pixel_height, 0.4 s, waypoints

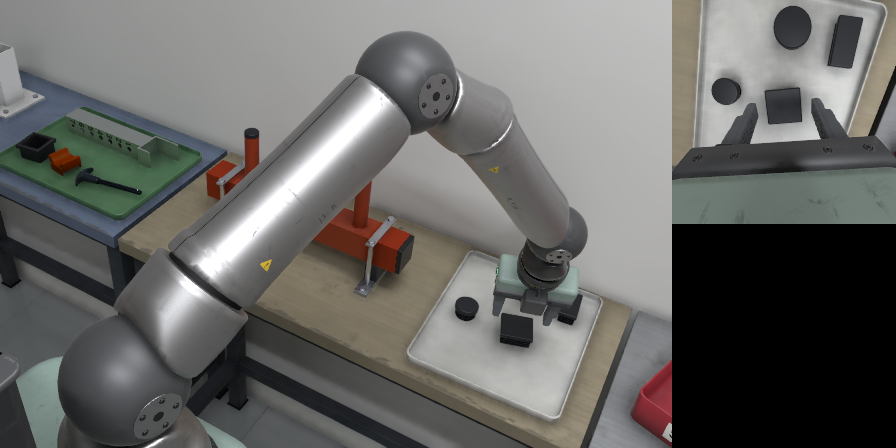R 337 822 828, 6 95 30, 98 0 -21, 66. Base. Camera 882, 4 63 78, 100 -6 0

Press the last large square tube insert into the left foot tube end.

R518319042499501500500 B500500500
